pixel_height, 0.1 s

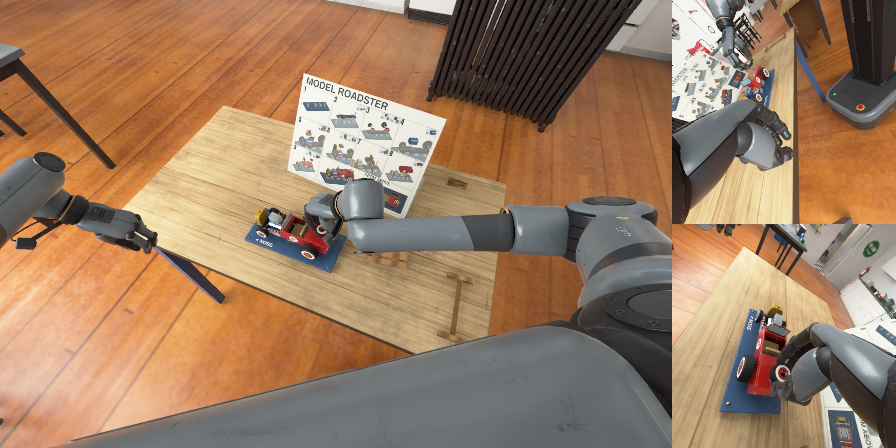R -36 620 377, 0 100 -1, -73 1 68, 28, tips 17 24 124, 25 67 125, 6 68 125, -13 42 56. L -486 632 332, 0 100 -1, -100 0 -5, 11, tips 17 -41 123, 25 -68 125, 6 -68 125, -14 -43 56. Base. Head -13 58. Camera 735, 0 85 53, 100 0 0

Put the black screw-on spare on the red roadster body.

R320228115500500500486t501513497i499492498m500493498r500500500 L137246104500500500499t500500500i500501501r500500500 B500500500 E501500
